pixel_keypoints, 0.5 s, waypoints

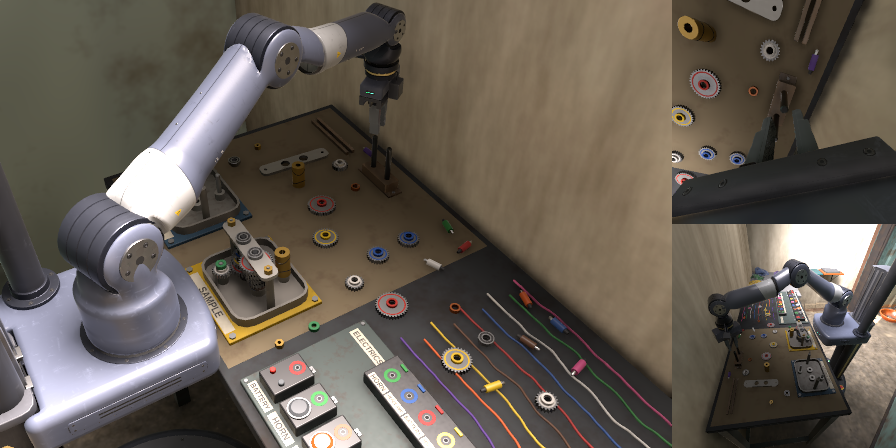R 88 -211 1440, -1 74 67, 39 -61 68, 25. Base. Camera 939, 1 -75 -67

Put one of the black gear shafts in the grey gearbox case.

R540304524 B500500500
